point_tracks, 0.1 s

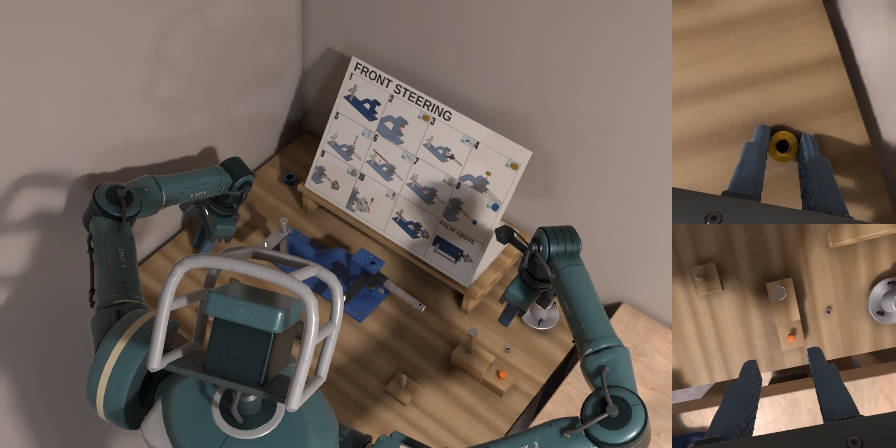R 305 149 1598, -16 56 82, 63 -58 52, 38. L -286 51 1951, -42 70 58, -36 -71 60, 24. Base. Camera 1533, 2 -65 -76
0: (535.5, 274.0, 1.500)
1: (502.8, 320.2, 1.582)
2: (520.6, 299.0, 1.613)
10: (219.1, 206.7, 1.881)
11: (196.6, 239.6, 1.964)
12: (202.1, 254.7, 1.937)
base: (0.000, 0.000, 0.000)

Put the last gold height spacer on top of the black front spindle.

0: (535.4, 273.8, 1.500)
1: (502.7, 320.0, 1.583)
2: (520.5, 298.8, 1.613)
10: (219.1, 207.6, 1.883)
11: (198.0, 244.4, 1.958)
12: (200.6, 251.4, 1.946)
